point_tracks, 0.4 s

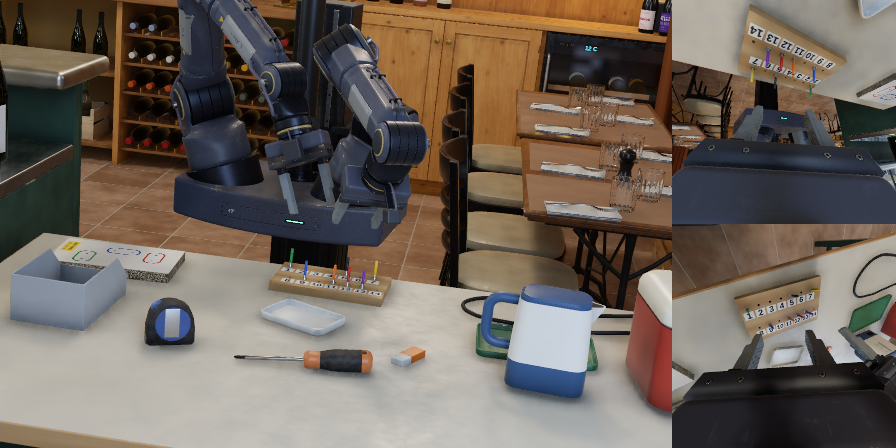R -44 -37 1998, 23 97 -4, 93 -23 -29, 60. L 36 -10 1928, -29 52 80, -96 -12 -27, 60. Camera 1474, 9 -96 -28
0: (295.2, 136.8, 2.003)
1: (289.6, 207.3, 2.009)
2: (331.2, 196.7, 1.986)
10: (378.0, 178.6, 1.831)
11: (333.6, 214.4, 1.917)
12: (377.6, 219.9, 1.938)

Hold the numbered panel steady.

done
